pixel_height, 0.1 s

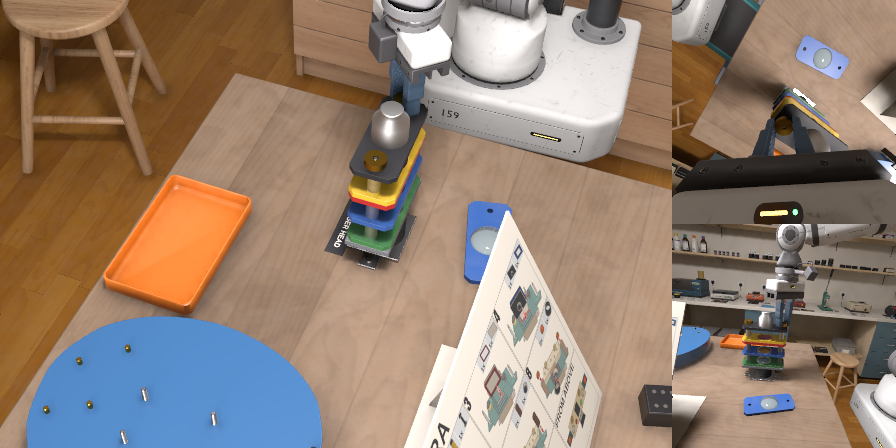R 94 815 885, 0 100 0, 38 0 -92, 23. Camera 1011, 1 76 64, 100 -2 0

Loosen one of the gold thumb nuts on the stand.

R403097196500445500515
